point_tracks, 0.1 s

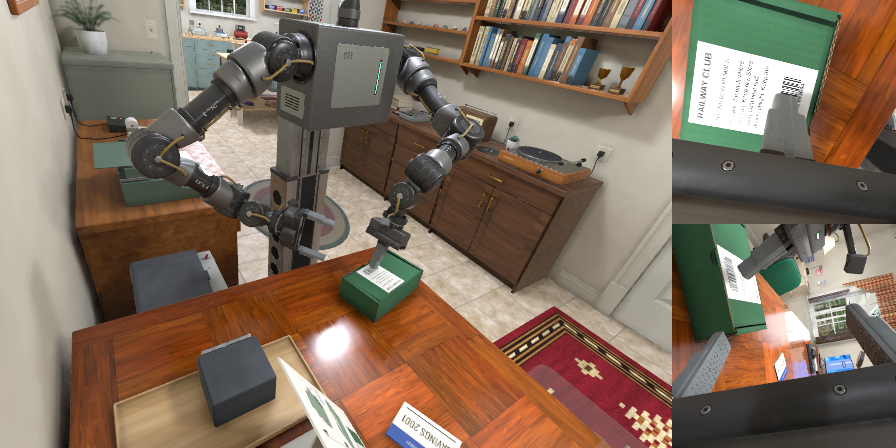R -29 45 909, 93 35 -11, 22 -78 -59, 110. L 110 112 952, -35 90 26, -72 -44 54, 0. Base. Camera 668, 13 -85 -52
0: (283.7, 224.3, 0.922)
1: (319.7, 256.9, 0.947)
2: (329.5, 220.9, 0.871)
10: (390.5, 224.6, 0.921)
11: (371.0, 260.9, 0.957)
12: (376.5, 264.4, 0.947)
base: (0.000, 0.000, 0.000)

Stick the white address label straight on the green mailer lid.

0: (283.8, 224.5, 0.922)
1: (319.7, 257.1, 0.947)
2: (329.5, 221.1, 0.871)
10: (387.2, 226.8, 0.931)
11: (368.0, 262.6, 0.967)
12: (373.4, 266.1, 0.956)
